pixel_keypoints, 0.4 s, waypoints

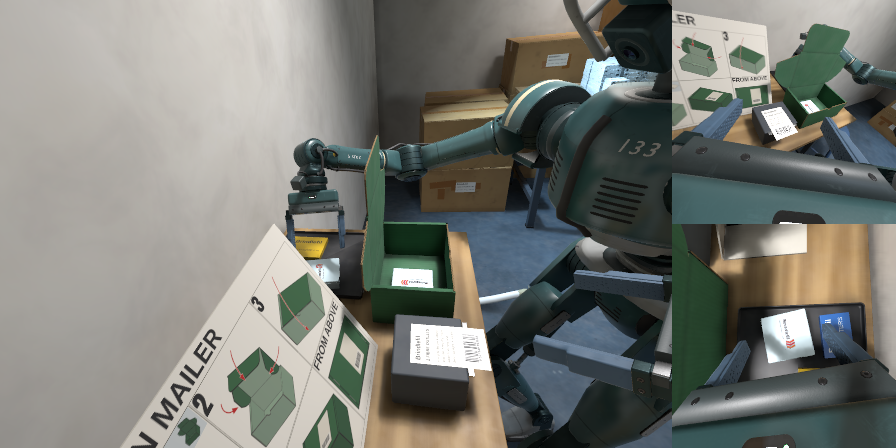R -42 47 791, 8 100 -2, -99 8 6, 102. L 241 90 357, -63 -2 78, 70 -44 56, 110. Base. Camera 1334, -11 -85 -52

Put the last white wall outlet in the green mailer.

R480488541509559541460565540
